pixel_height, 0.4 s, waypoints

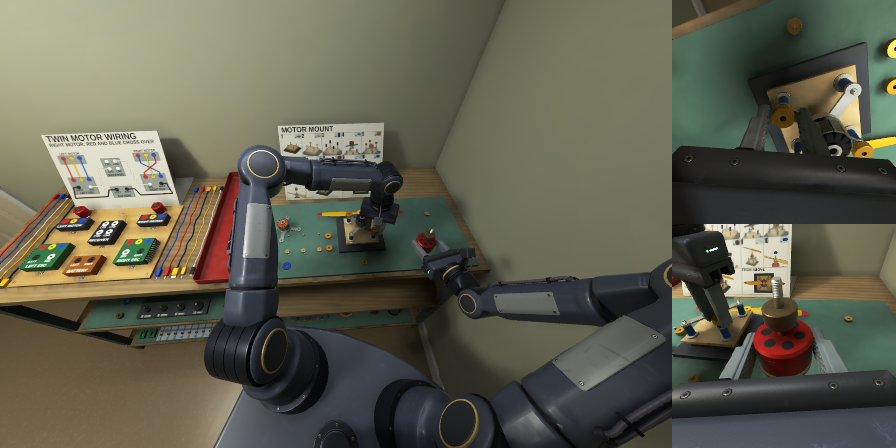R 276 584 388, -26 26 93, 96 0 27, 57. L 132 614 461, 0 100 0, -95 0 31, 31. Base. Head 20 52. Camera 716, 0 79 62, 100 0 0

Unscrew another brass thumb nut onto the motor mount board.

R424241133500500500490 L374228102500535500469 E499500
